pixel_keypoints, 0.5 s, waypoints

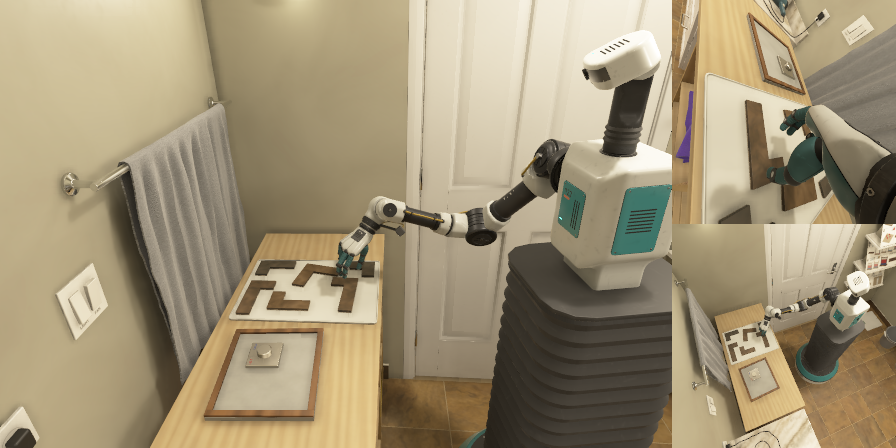R 49 148 1428, -18 85 49, -69 25 -68, 63, tips 15 8 125, 24 86 125, 6 86 126, -10 40 66, -22 39 60. Base. Camera 861, -6 -89 -45

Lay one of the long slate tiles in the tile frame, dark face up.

R528526493525572488501567501t500500500i500500500m500501500r500500500l500501500
